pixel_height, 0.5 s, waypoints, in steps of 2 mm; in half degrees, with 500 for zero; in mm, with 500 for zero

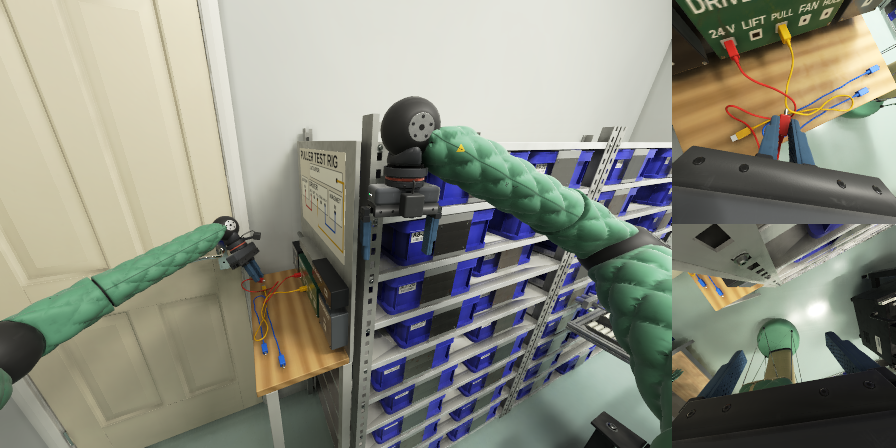R 114 189 377, 0 100 0, 99 0 16, 110. L -285 464 705, 49 86 -13, -24 -1 -97, 14. Camera 1457, 0 34 94, 100 0 0

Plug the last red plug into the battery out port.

R397249634500500500500 L279260491501442500486
